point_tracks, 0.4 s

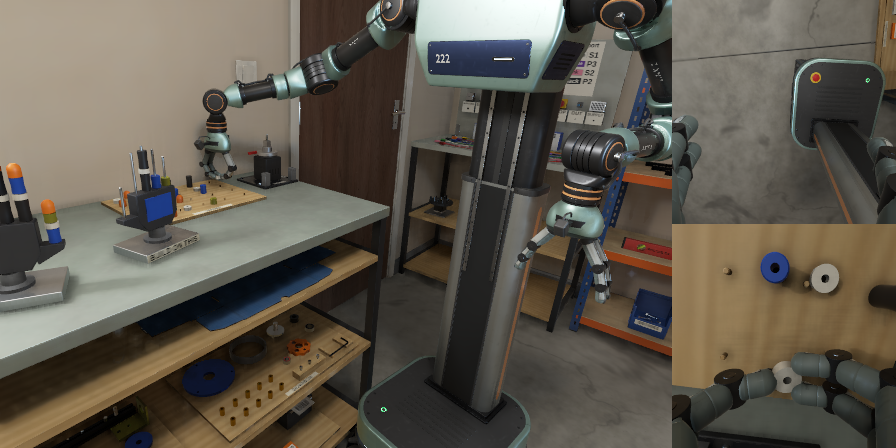R -364 -140 1272, -5 93 36, -88 -21 42, 9, tips 0 -14 128, 12 13 130, -12 12 131. L 419 99 763, -4 93 36, -66 -29 69, 126, tips 0 75 145, 12 -74 147, -12 -74 147. Base. Camera 1226, 4 -93 -36
0: (216.4, 139.6, 1.229)
1: (222.1, 179.0, 1.266)
2: (215.1, 177.5, 1.278)
3: (0.000, -0.014, 0.128)
4: (0.012, 0.013, 0.130)
5: (-0.012, 0.012, 0.131)
10: (574.5, 215.7, 0.721)
11: (520.6, 261.9, 0.814)
12: (602.1, 291.7, 0.713)
13: (0.000, 0.075, 0.145)
14: (0.012, -0.074, 0.147)
15: (-0.012, -0.074, 0.147)
base: (0.000, 0.000, 0.000)

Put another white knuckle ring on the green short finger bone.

0: (206.1, 129.6, 1.135)
1: (210.9, 172.1, 1.175)
2: (206.0, 170.9, 1.184)
3: (0.000, -0.008, 0.125)
4: (0.012, 0.006, 0.127)
5: (-0.012, 0.006, 0.126)
10: (574.7, 215.9, 0.720)
11: (520.7, 262.0, 0.814)
12: (602.2, 292.0, 0.713)
